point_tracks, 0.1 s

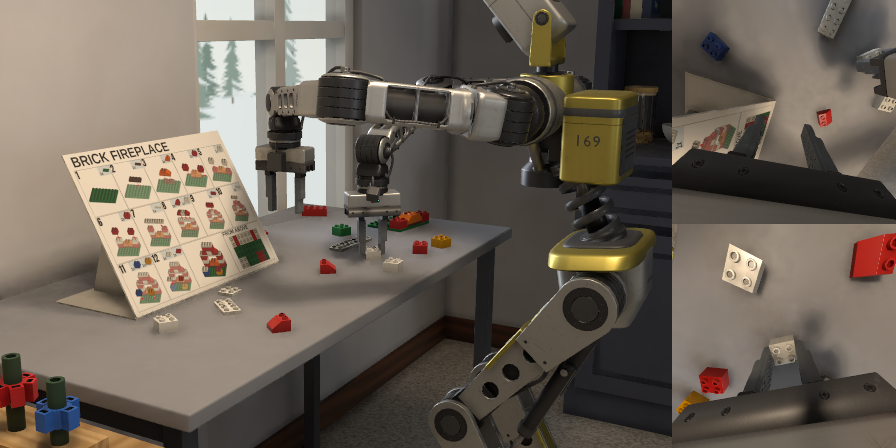R 75 51 1849, 0 98 22, -98 5 -20, 30. L -102 -36 1780, 0 98 22, 90 9 -42, 50. Base. Camera 479, 0 -98 -22
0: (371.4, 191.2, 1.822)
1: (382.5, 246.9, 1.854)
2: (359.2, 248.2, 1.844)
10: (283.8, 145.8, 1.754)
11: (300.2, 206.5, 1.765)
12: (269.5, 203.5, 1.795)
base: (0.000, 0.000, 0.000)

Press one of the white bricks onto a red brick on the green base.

0: (371.8, 190.3, 1.822)
1: (380.8, 246.1, 1.853)
2: (362.0, 247.1, 1.844)
